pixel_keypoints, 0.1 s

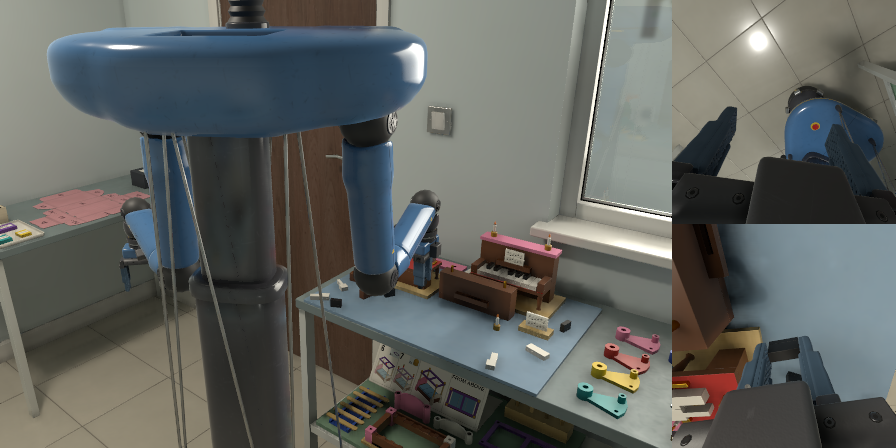R 243 152 1620, 2 92 38, -56 33 -76, 31. L -539 172 1644, 1 93 36, 99 -6 12, 94. Base. Camera 1563, -1 -93 -37

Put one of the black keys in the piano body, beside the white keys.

R584495515587547516580557522 L306531500 B500500500
